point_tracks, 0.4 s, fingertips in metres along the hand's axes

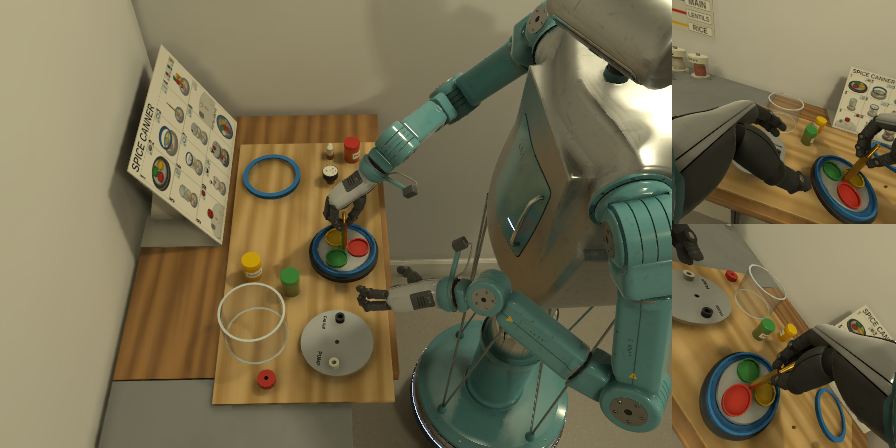R 19 -4 1339, -4 61 79, -95 22 -22, 4, tips 14 38 125, 24 58 125, 6 55 125. L 91 113 1215, -43 -19 88, 85 -42 32, 80, tips 15 0 125, 21 -94 126, 4 -94 125. Base. Camera 1180, -1 -62 -79
0: (346.6, 184.7, 1.244)
1: (348.9, 219.8, 1.341)
2: (338.5, 222.3, 1.336)
3 thumb: (0.014, 0.038, 0.125)
4 index: (0.024, 0.058, 0.125)
5 middle: (0.006, 0.055, 0.125)
10: (414.4, 298.7, 1.109)
11: (402.0, 269.2, 1.231)
12: (360.2, 291.9, 1.199)
13 thumb: (0.015, 0.000, 0.125)
14 index: (0.021, -0.094, 0.126)
15 middle: (0.004, -0.094, 0.125)
base: (0.000, 0.000, 0.000)

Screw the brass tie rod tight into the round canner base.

0: (345.2, 187.7, 1.240)
1: (348.4, 224.4, 1.335)
2: (338.2, 220.0, 1.341)
3 thumb: (0.014, 0.036, 0.125)
5 middle: (0.006, 0.056, 0.125)
10: (414.1, 298.8, 1.108)
11: (401.7, 269.2, 1.230)
12: (359.9, 292.0, 1.198)
13 thumb: (0.016, 0.000, 0.125)
